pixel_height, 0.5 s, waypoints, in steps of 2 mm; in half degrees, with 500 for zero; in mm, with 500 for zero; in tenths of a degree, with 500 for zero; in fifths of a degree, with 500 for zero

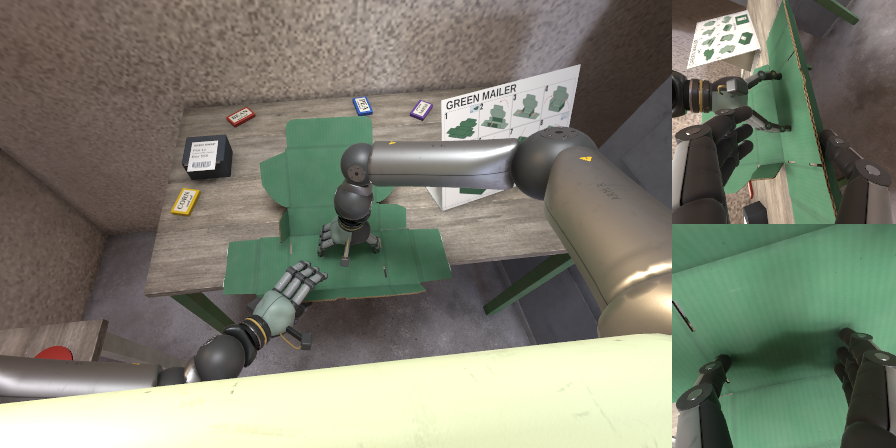R 32 720 375, -1 100 8, -100 -2 9, 122, tips 0 -71 144, 23 69 146, 0 68 147, -23 68 147. L -57 651 239, 56 45 69, -20 89 -42, 78, tips 0 51 145, 23 -44 147, 0 -44 147, -23 -44 147. Base. Head -6 58. Camera 1539, 0 85 53, 100 0 0

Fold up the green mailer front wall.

R348249402501500497485t500506502i500494502m500499500r500499500 L305258446484518509489t500489500i500500500m500500500r500500500 B500500500 E499500
